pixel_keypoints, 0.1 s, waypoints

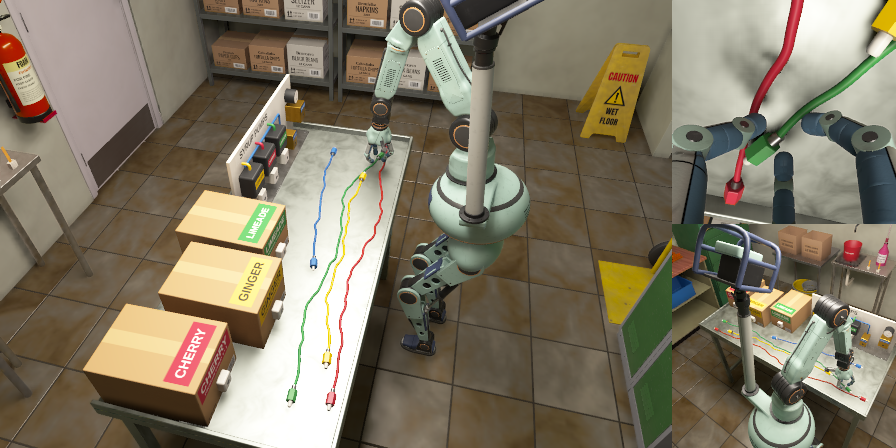R 157 -258 1897, 0 63 77, -93 -29 23, 35, tips 0 -25 147, 22 12 147, -22 12 147. Base. Camera 1154, 0 -72 -69

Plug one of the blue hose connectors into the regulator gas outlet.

R542357494545395495534392494t500500500i500500500m500500500 B501500500
